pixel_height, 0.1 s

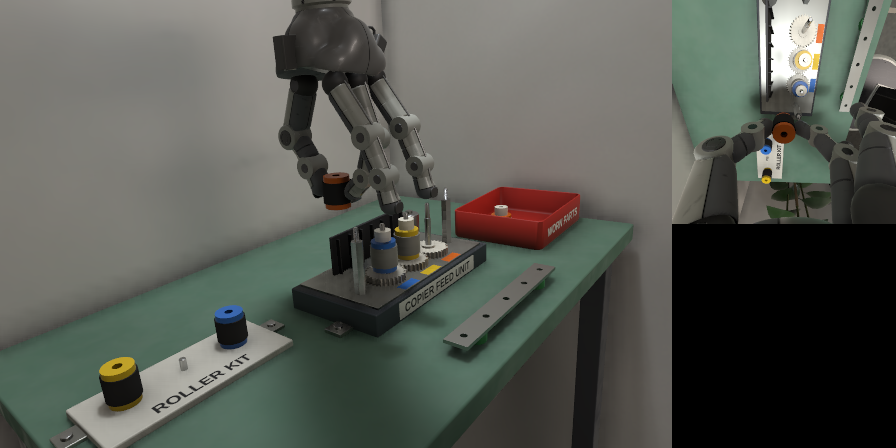R -9 118 548, 0 100 0, 74 0 -67, 25, tips 0 -26 175, 30 95 176, 0 23 178, -30 94 176. Camera 276, -3 30 96, 100 9 0

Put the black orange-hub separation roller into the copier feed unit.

R373169158500500500485t500518494i500499500m500472489r500501500
